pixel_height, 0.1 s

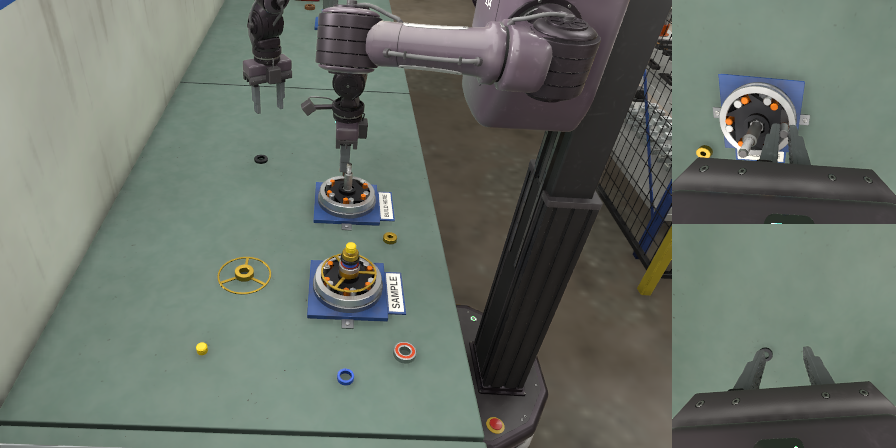R -140 641 1274, 0 100 0, 87 0 49, 52. L 52 678 1069, 0 100 0, 1 0 100, 12. Base. Camera 762, 3 62 78, 100 -5 0

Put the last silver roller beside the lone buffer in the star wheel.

L343164083500500500497 B500500500
